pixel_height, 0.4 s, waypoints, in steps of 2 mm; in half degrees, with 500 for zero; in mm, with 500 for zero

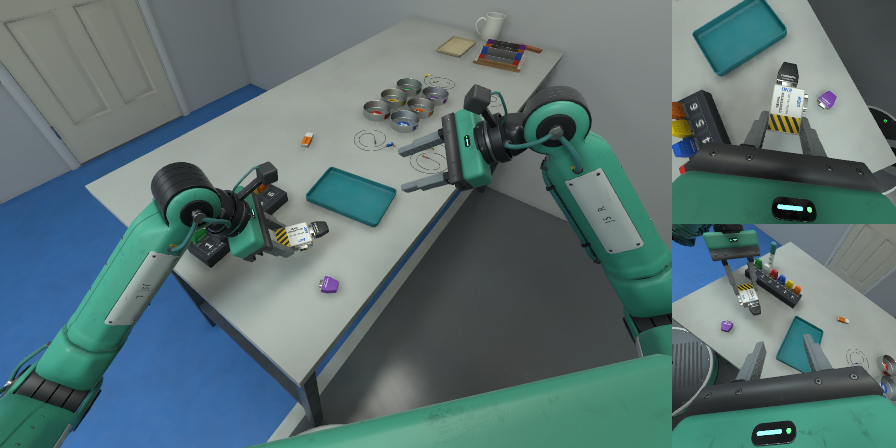R 123 347 421, -76 60 26, -2 -43 90, 56. L -100 466 361, 47 83 30, 33 15 -93, 44. Camera 1352, 0 76 65, 100 0 0

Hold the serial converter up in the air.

R354188489499488475500 L288215464522510508490
